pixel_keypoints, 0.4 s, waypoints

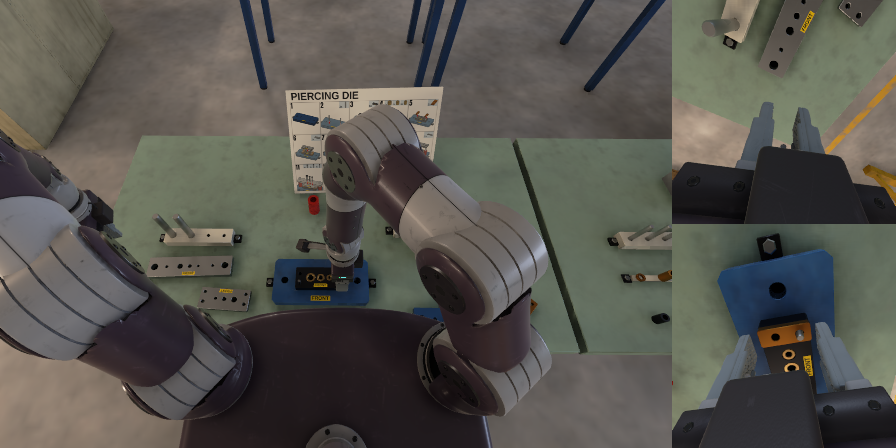R 15 125 831, 1 48 88, -1 88 -48, 63. L -484 36 719, 0 49 87, 31 83 -47, 23. Base. Head -1 61. Camera 1722, 0 -48 -88

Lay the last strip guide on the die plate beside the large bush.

R506538472505545476505592475 L240480500 B500500500 E500500
